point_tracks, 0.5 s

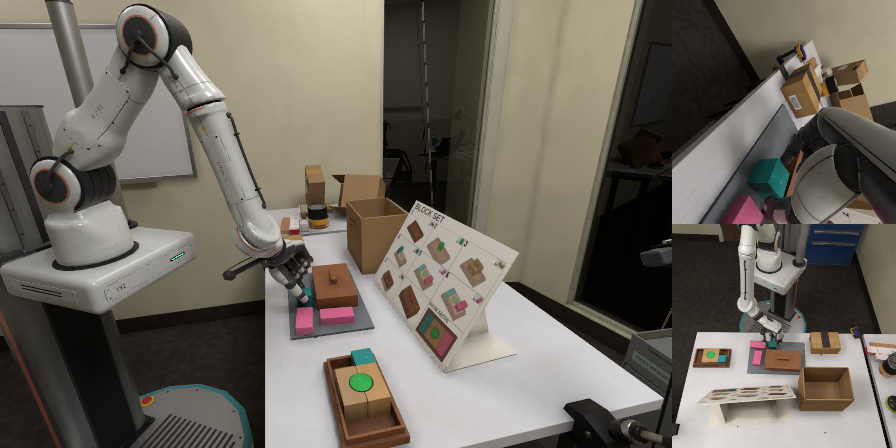R -99 193 951, 48 79 39, -22 -32 92, 32, tips 21 29 176, 22 104 178, 9 62 105, -14 57 94, -30 56 84. Camera 1295, -4 -94 -34
0: (277.9, 258.8, 0.904)
1: (301.9, 294.5, 0.927)
2: (299.6, 285.3, 0.975)
3: (0.021, 0.029, 0.176)
4: (0.022, 0.104, 0.178)
5: (0.009, 0.062, 0.105)
6: (-0.014, 0.057, 0.094)
7: (-0.030, 0.056, 0.084)

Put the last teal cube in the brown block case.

0: (277.9, 259.6, 0.905)
1: (301.7, 294.2, 0.932)
2: (299.8, 286.9, 0.970)
3: (0.021, 0.035, 0.177)
4: (0.021, 0.099, 0.178)
5: (0.009, 0.062, 0.106)
6: (-0.015, 0.057, 0.094)
